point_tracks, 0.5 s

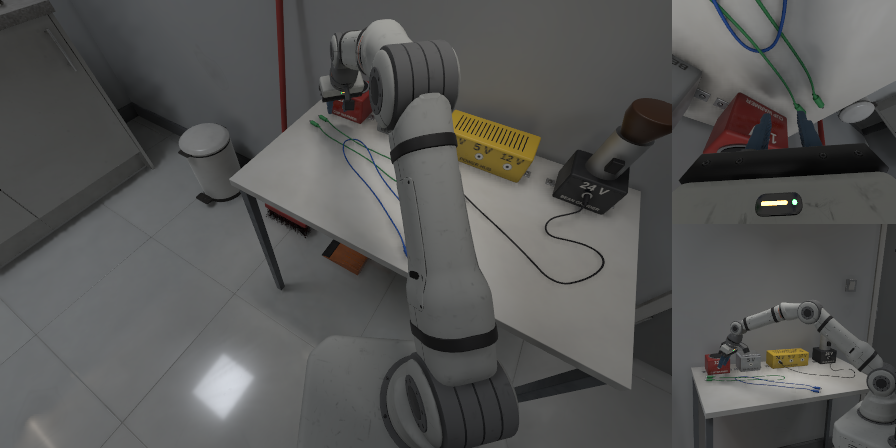R 4 -346 896, -10 20 97, -96 22 -15, 36. Camera 598, 0 -58 -81
0: (341.3, 79.9, 0.779)
1: (345.5, 105.2, 0.900)
2: (327.2, 108.3, 0.892)

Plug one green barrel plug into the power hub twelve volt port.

0: (327.5, 77.6, 0.816)
1: (331.0, 101.9, 0.938)
2: (313.9, 106.0, 0.926)
